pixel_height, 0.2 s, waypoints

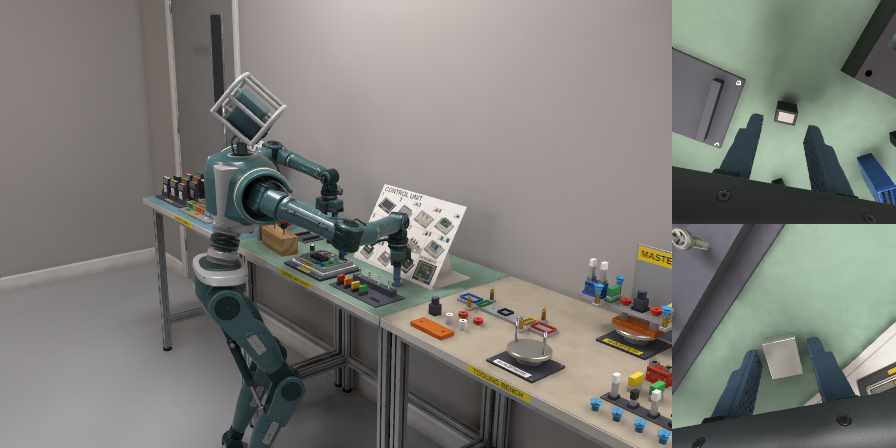R 204 863 2261, 0 100 0, 4 0 100, 44. L -28 816 2726, 0 100 0, 74 0 -67, 39. Base. Camera 880, 0 28 96, 100 0 0

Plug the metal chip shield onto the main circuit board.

R396280016500500500477 B500500500
